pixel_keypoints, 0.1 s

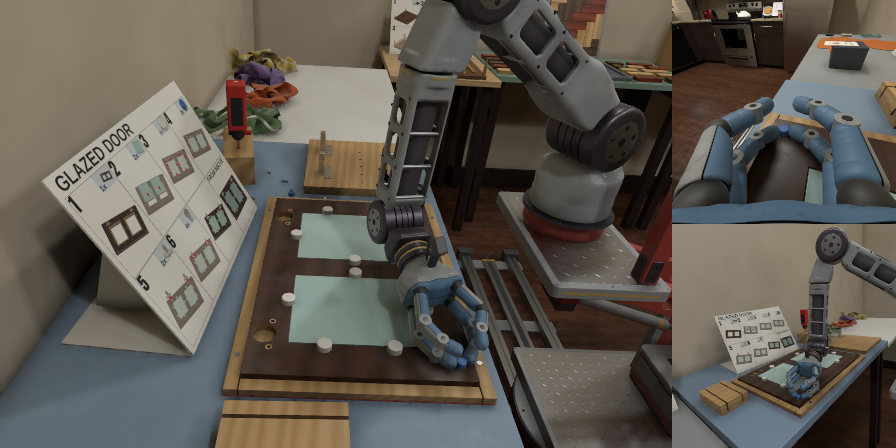R 172 171 666, 29 70 -65, -95 12 -29, 20, tips 18 -18 147, 18 18 147, -18 13 145, -18 -14 145. Base. Camera 1356, 5 -85 -53

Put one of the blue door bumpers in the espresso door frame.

R589583499t500500500i500500500m500504501r500497501 B500500500
